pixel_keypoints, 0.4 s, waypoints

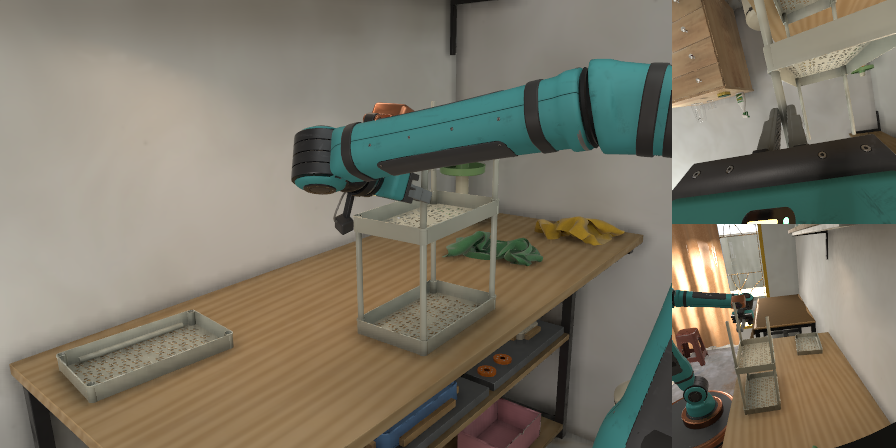R 143 -49 990, 74 19 65, -62 -18 76, 11. Base. Camera 518, -4 -96 -26

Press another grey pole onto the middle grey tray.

R533440501586465505577462497 B500500500
